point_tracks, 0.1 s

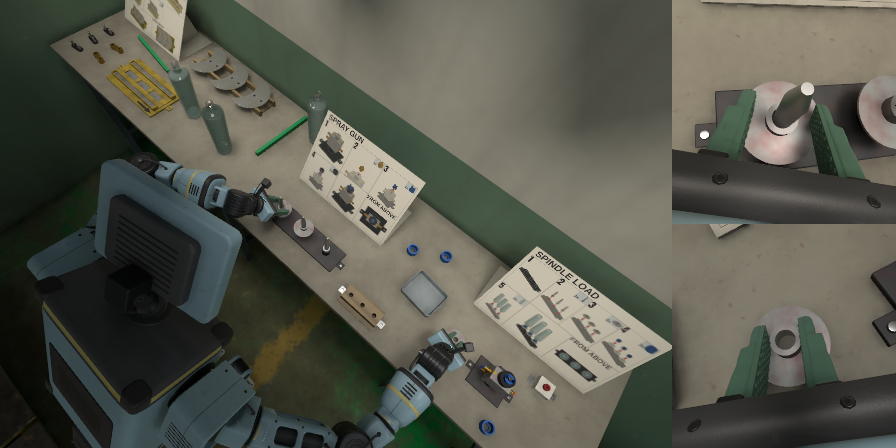R 391 376 1148, 58 -5 81, 53 78 -33, 24. L -194 -64 1261, 54 0 84, 52 78 -34, 46. Base. Camera 1190, 7 -43 -90
0: (442.8, 351.3, 1.051)
1: (450.8, 332.6, 1.155)
2: (459.6, 344.7, 1.140)
10: (256.3, 203.4, 1.160)
11: (285.1, 212.2, 1.250)
12: (276.4, 198.0, 1.272)
base: (0.000, 0.000, 0.000)

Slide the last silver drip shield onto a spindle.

0: (442.9, 351.2, 1.047)
1: (453.3, 335.7, 1.147)
2: (457.4, 341.3, 1.141)
10: (255.6, 203.4, 1.157)
11: (284.5, 212.2, 1.247)
12: (275.8, 197.9, 1.270)
